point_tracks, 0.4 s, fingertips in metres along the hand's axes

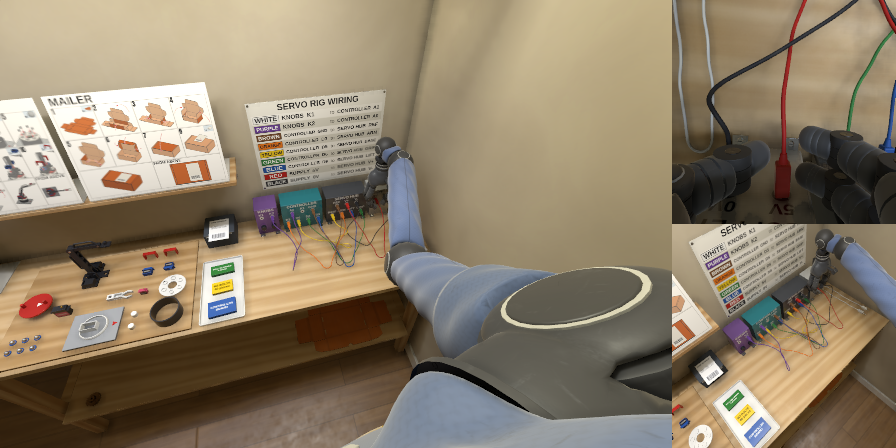R 181 -94 1276, 0 70 71, -97 18 -18, 20, tips 0 -22 177, 15 21 178, -15 20 178. Base. Head -34 45. Camera 943, 0 -70 -71
0: (380.3, 178.3, 1.191)
1: (381.6, 200.3, 1.280)
2: (372.8, 201.8, 1.273)
3 thumb: (0.000, -0.022, 0.177)
4 index: (0.015, 0.021, 0.178)
5 middle: (-0.015, 0.020, 0.178)
base: (0.000, 0.000, 0.000)
head: (-0.586, 0.784)

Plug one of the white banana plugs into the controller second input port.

0: (380.9, 177.2, 1.183)
1: (382.0, 199.3, 1.272)
2: (373.5, 200.8, 1.265)
3 thumb: (0.000, -0.021, 0.177)
4 index: (0.015, 0.019, 0.178)
head: (-0.584, 0.784)
